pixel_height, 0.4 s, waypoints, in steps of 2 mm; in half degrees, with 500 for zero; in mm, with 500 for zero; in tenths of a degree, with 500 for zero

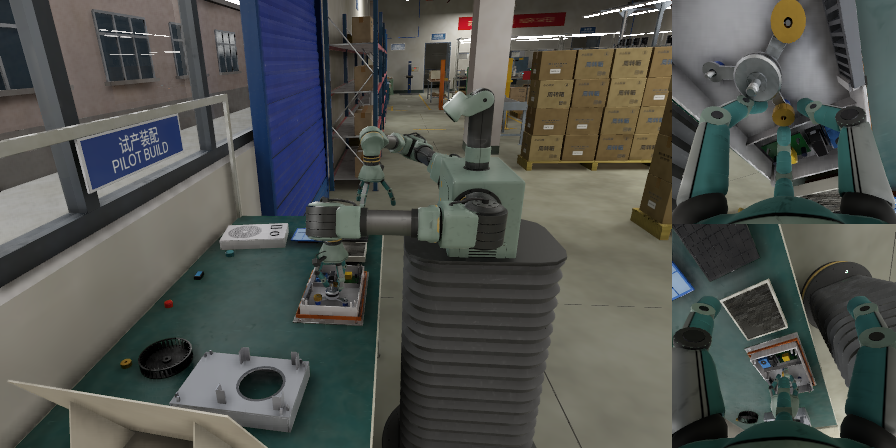R 115 501 1484, -1 100 0, 53 0 -85, 142, tips 0 -82 147, 71 41 146, -71 41 146. L -28 683 1210, 0 100 0, -100 0 10, 38, tips 0 25 146, 25 -15 147, -22 -13 146. Base. Camera 1545, -1 36 93, 100 3 0

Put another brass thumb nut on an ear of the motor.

R370202522t500500500i500500500m500500500 L333279439501488500491t500492500i496504500m507504500 B500500500
